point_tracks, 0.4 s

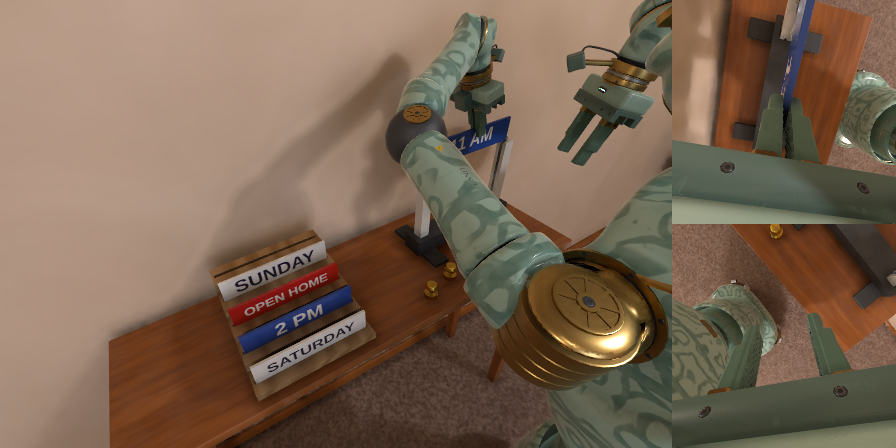R 431 -132 637, -24 77 60, 3 -61 79, 43. L 327 -216 806, 33 65 68, 47 51 -72, 5. Base. Camera 638, -8 -79 -61
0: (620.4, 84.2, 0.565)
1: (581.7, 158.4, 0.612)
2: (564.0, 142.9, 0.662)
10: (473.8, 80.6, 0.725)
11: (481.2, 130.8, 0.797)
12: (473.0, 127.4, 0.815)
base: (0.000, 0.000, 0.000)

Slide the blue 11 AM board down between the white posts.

0: (620.2, 84.2, 0.565)
1: (581.5, 158.4, 0.612)
2: (563.9, 142.9, 0.662)
10: (470.5, 98.7, 0.748)
11: (477.2, 145.5, 0.822)
12: (470.8, 142.6, 0.837)
